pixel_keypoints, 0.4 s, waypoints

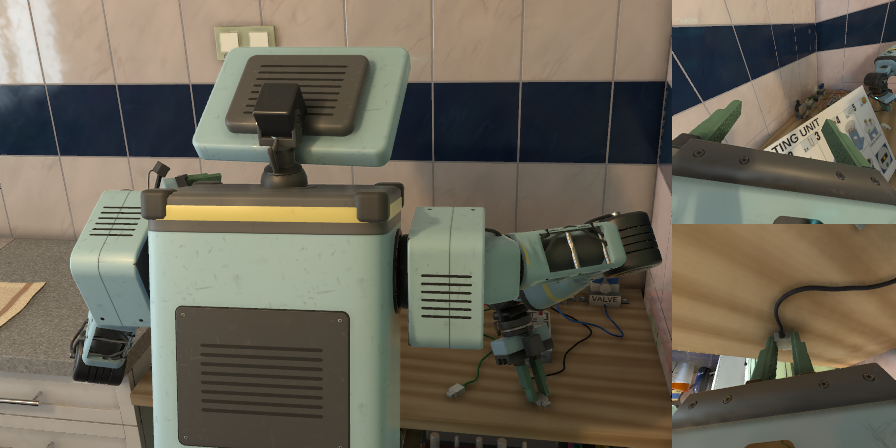R 392 328 1570, 29 95 -6, 87 -24 43, 19. L -241 -59 1729, 91 -14 39, 37 68 -63, 110. Base. Camera 956, -6 -92 -39

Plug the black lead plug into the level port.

R680650496695742498703737493 B500500500
